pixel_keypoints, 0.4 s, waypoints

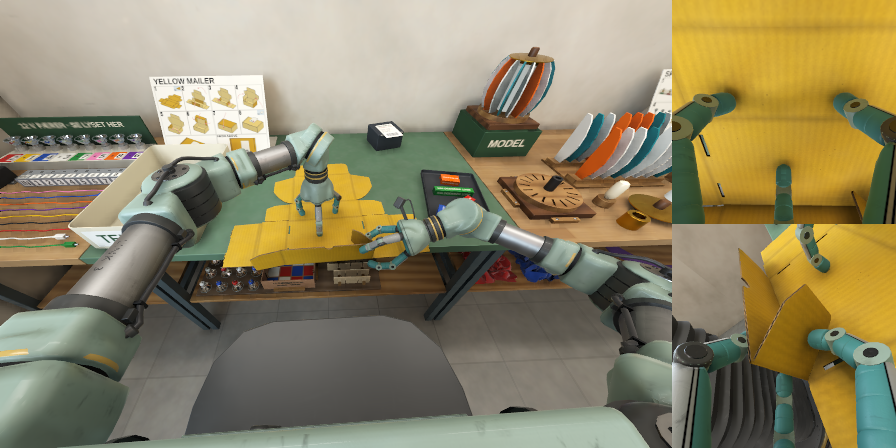R 83 69 574, -90 35 26, 35 24 91, 51, tips 0 -33 147, 29 17 147, -29 17 147. L -52 -19 686, -1 68 73, 82 -41 40, 101, tips 0 59 146, 50 -29 146, -50 -29 146. Base. Camera 1330, 0 -68 -74

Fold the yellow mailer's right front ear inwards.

R567521493517535512525553475t500499500i500499500m499500500 L480451520499483519464509518t500500501i504500501m500508501 B500500500
